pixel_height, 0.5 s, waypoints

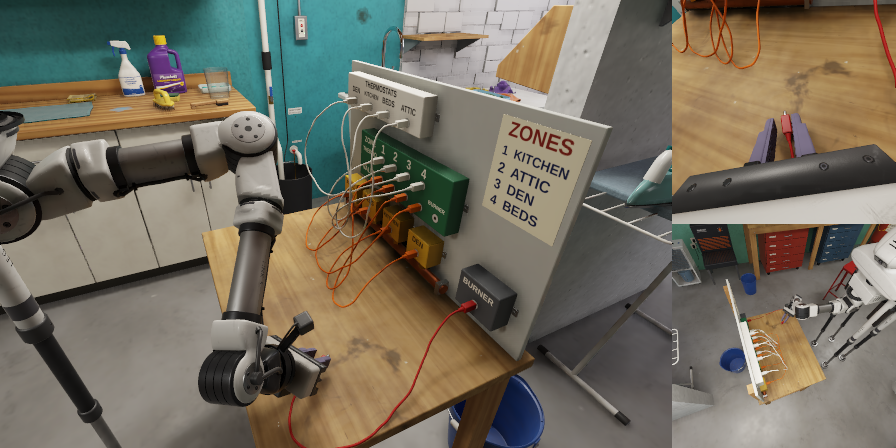R -36 554 436, 44 64 63, 81 0 -58, 22. Base. Camera 585, 0 52 85, 100 0 0

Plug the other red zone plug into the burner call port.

R318361018500500500478 B500500500
